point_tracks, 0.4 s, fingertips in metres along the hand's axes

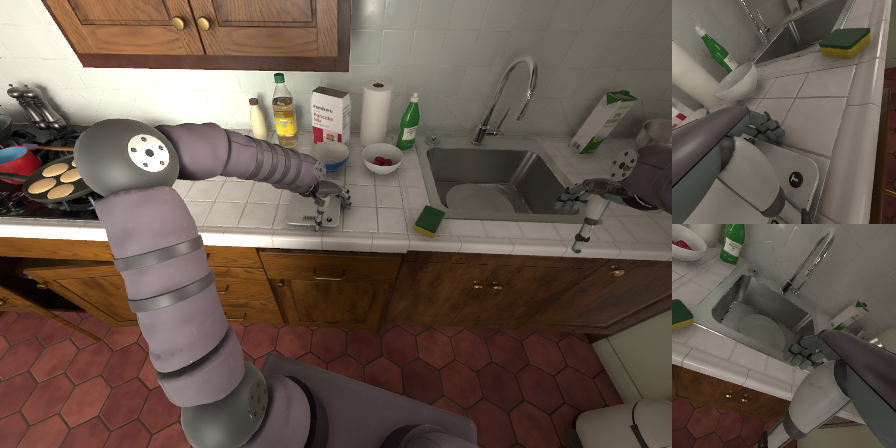R 524 2 604, 0 66 75, 29 -72 63, 114, tips 15 -24 137, 21 109 141, 4 109 141, -13 110 136, -28 111 118. L -12 -23 858, 9 69 71, -72 55 -44, 114, tips 17 25 137, 21 -109 141, 4 -110 140, -11 -114 135, -28 -111 118. Camera 643, 0 -66 -75
0: (609.2, 182.6, 0.514)
1: (576.7, 247.1, 0.562)
2: (561.0, 203.9, 0.647)
3 thumb: (0.015, -0.024, 0.137)
4 index: (0.021, 0.109, 0.141)
5 middle: (0.004, 0.109, 0.141)
6 ring: (-0.013, 0.110, 0.136)
7 little: (-0.028, 0.111, 0.118)
10: (327.0, 186.0, 0.773)
11: (315.7, 227.4, 0.829)
12: (346.0, 204.9, 0.888)
13 thumb: (0.017, 0.025, 0.137)
14 index: (0.021, -0.109, 0.141)
15 middle: (0.004, -0.110, 0.140)
16 ring: (-0.011, -0.114, 0.135)
17 little: (-0.028, -0.111, 0.118)

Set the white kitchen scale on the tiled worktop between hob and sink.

0: (608.9, 182.4, 0.514)
1: (576.4, 247.0, 0.561)
2: (560.9, 203.7, 0.646)
10: (290.8, 181.3, 0.787)
11: (282.2, 222.4, 0.843)
12: (314.2, 200.4, 0.902)
13 thumb: (0.011, 0.023, 0.137)
15 middle: (0.004, -0.109, 0.141)
16 ring: (-0.014, -0.107, 0.136)
